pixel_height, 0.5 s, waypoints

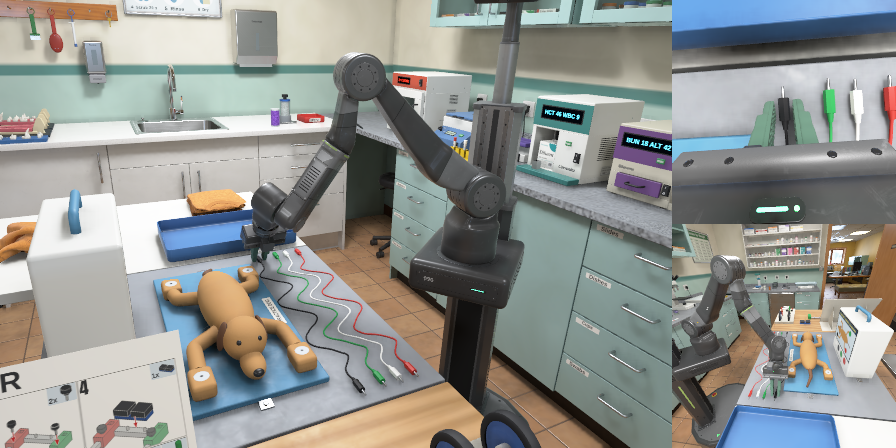R -201 566 1229, -22 86 45, 90 0 44, 19. Base. Camera 583, 1 35 94, 100 -2 0

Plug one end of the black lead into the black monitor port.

R258249036500495500481
